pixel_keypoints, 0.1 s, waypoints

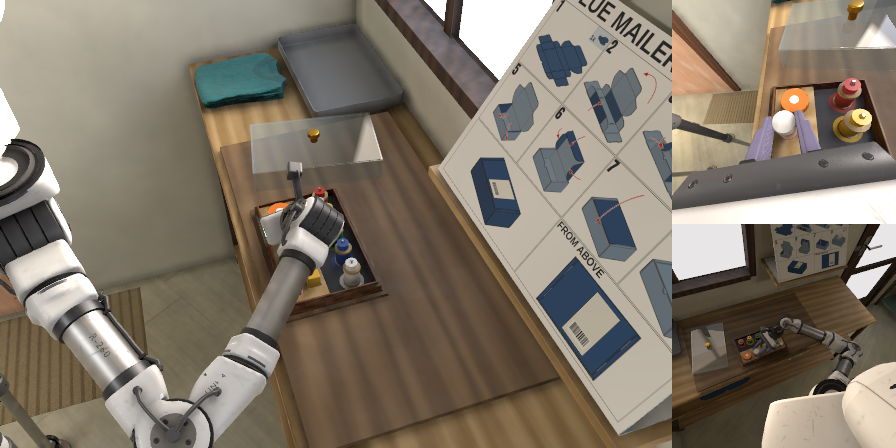R -104 -9 1138, -34 -3 94, 89 -35 30, 30. Base. Camera 877, -3 -70 -71

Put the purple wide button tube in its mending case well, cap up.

R461499507433503507455490505 B500500500
